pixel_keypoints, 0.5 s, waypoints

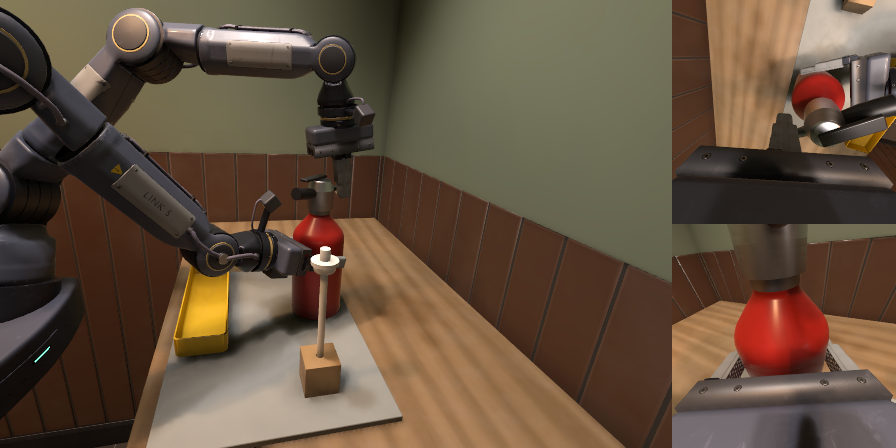R -28 54 703, 72 8 69, 65 29 -70, 93. L 14 -62 684, 7 91 41, -93 21 -31, 0. Base. Camera 412, 6 -94 -33

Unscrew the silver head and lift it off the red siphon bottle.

R432538500469528495502556505 L469348464449448448461451444 B500500500
